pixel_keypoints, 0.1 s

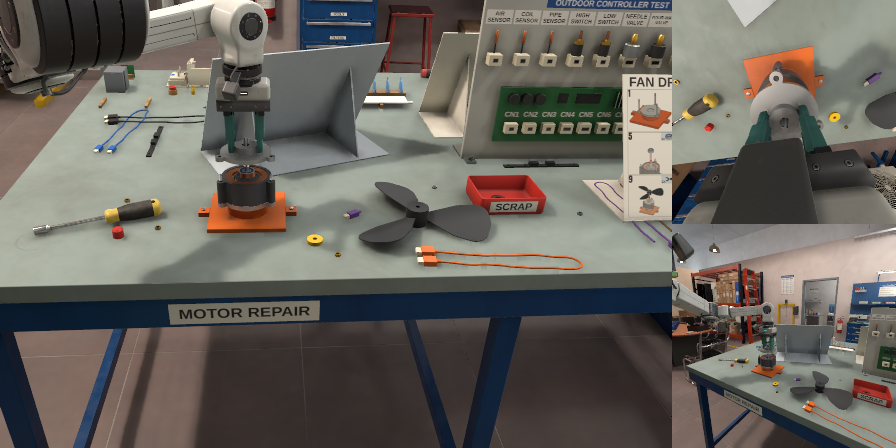R -170 -150 1127, -4 86 51, 99 -2 11, 42. Base. Camera 1479, 4 -86 -51

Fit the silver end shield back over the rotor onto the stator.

R407291502396383503423383502 B500500500
